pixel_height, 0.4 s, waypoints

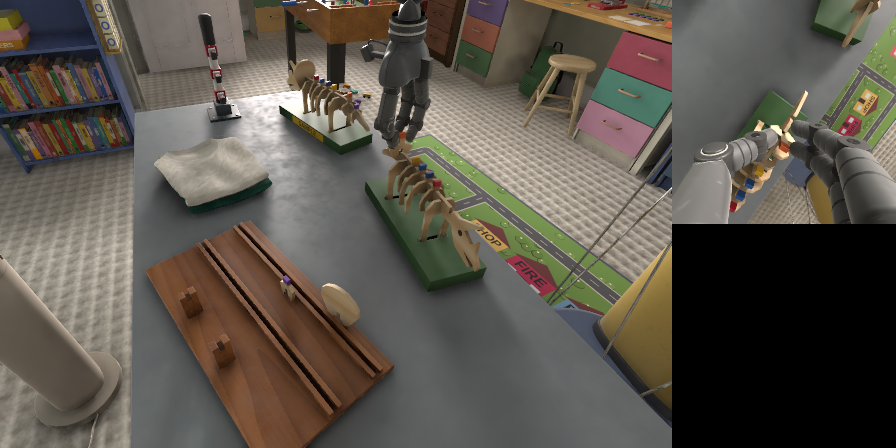R 130 346 650, 7 100 5, 63 -8 77, 15, tips 0 -20 177, 15 18 178, -15 18 178. Camera 500, 1 67 74, 100 -2 0

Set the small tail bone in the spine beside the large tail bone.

R398122179500503500504t500498500i500503500m500502500
